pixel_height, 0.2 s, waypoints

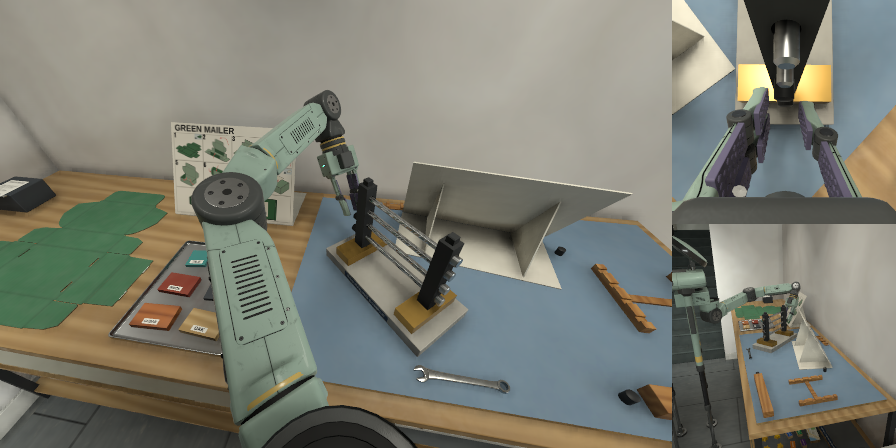R 42 404 533, 30 85 -43, -82 0 -57, 28. Base. Camera 561, 0 66 75, 100 0 0

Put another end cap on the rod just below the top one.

R352194178504498498504 B500500500
